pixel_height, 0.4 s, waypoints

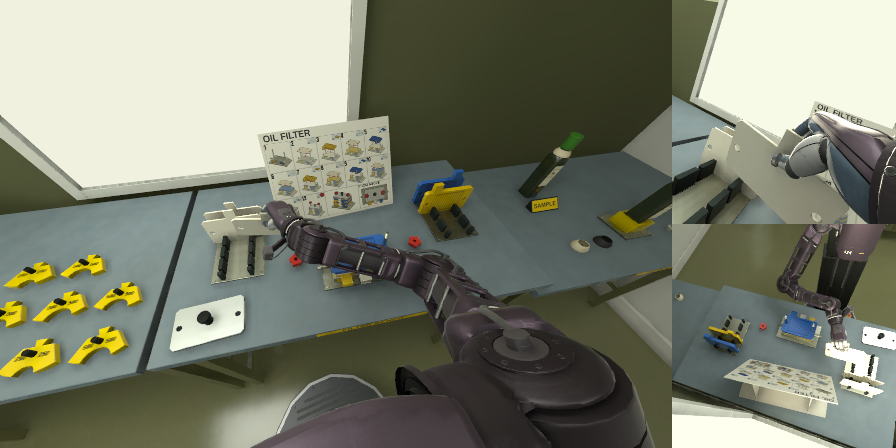R -183 442 378, -58 76 31, -27 -53 80, 0, tips 15 36 103, 17 47 106, 1 43 104, -10 41 101, -23 41 91. Base. Head -20 50. Camera 601, 0 77 64, 100 0 0

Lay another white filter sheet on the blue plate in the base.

R293223172537501508500t502536475i499474485m503491495r501498499l500499500 B500500500 E503500
